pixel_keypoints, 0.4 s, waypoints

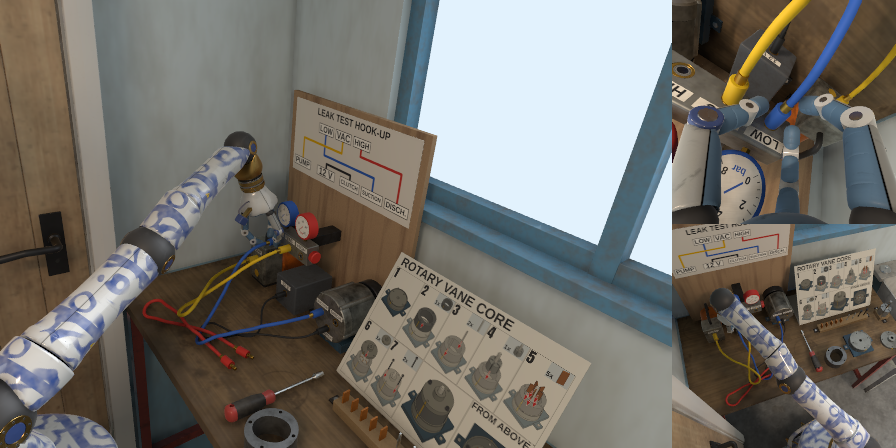R -167 37 1213, 19 83 52, -68 -27 68, 33, tips 0 -26 146, 22 13 147, -13 18 145. Base. Camera 1536, 10 -91 -41

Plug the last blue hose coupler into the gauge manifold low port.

R417454493438521491424511495t500501500i500500500m482497503 B500500500
